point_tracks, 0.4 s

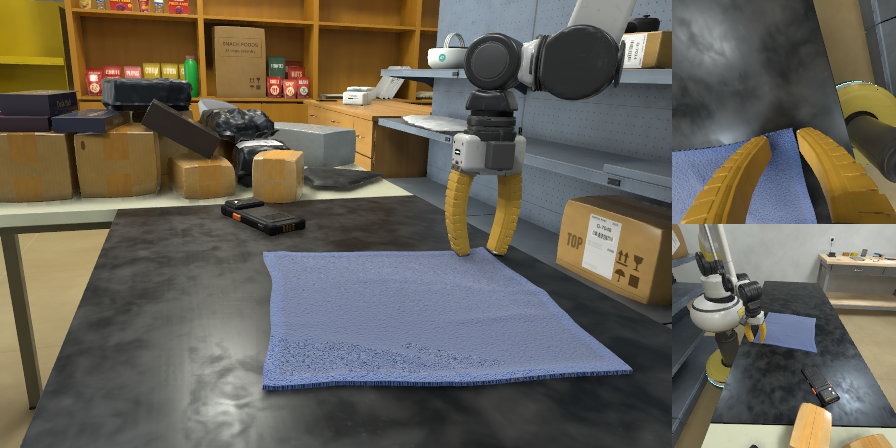R 206 39 737, -2 97 25, 99 -1 14, 34. Camera 248, 2 -96 -28
0: (485.5, 167.6, 0.706)
1: (459.5, 250.5, 0.733)
2: (495.0, 249.7, 0.740)

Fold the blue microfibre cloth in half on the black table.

0: (482.7, 169.7, 0.715)
1: (460.3, 253.2, 0.734)
2: (495.3, 252.2, 0.741)
